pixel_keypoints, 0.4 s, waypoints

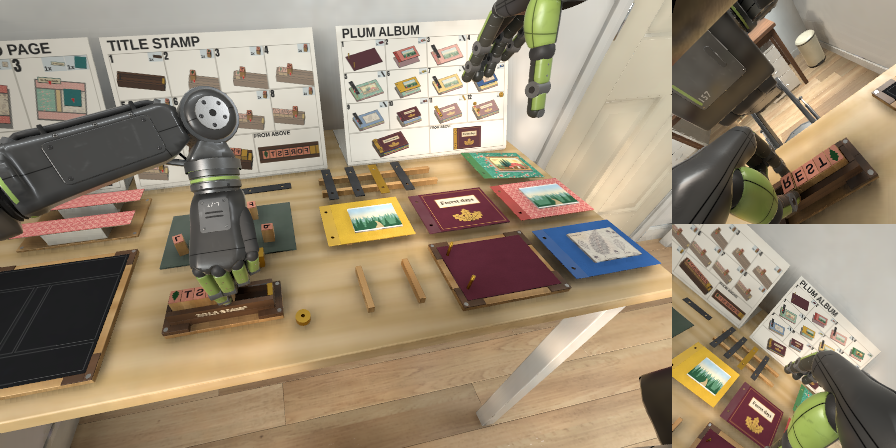R 199 -165 380, 0 73 68, -28 -65 70, 96, tips 15 -12 123, 21 106 124, 4 106 125, -13 107 122, -28 104 102. L -151 90 434, 0 74 67, -21 -65 73, 7, tips 16 -31 124, 16 -60 125, 7 -45 62, -10 -42 56, -22 -42 51. Base. Camera 415, 0 -73 -68

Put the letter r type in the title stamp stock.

R707120499 L365501500390589494389606506t502486496i502514495m500500500r500501500l501501500 B500500500
